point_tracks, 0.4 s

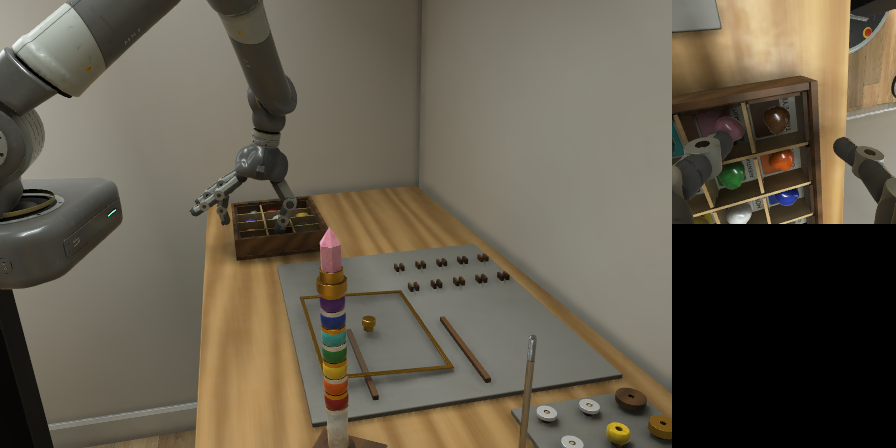R -185 -8 1241, -19 92 33, -98 -17 -10, 99, tips 0 -62 176, 30 123 159, 0 60 178, -30 125 156. Base. Camera 486, -3 -94 -35
0: (260.3, 168.0, 1.201)
1: (278.6, 223.8, 1.247)
2: (225.6, 214.6, 1.235)
3: (0.000, -0.062, 0.176)
4: (0.030, 0.123, 0.159)
5: (0.000, 0.060, 0.178)
6: (-0.030, 0.125, 0.156)
base: (0.000, 0.000, 0.000)

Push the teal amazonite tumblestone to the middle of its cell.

0: (266.4, 154.8, 1.194)
1: (284.2, 211.5, 1.240)
2: (230.8, 202.3, 1.224)
4: (0.030, 0.125, 0.157)
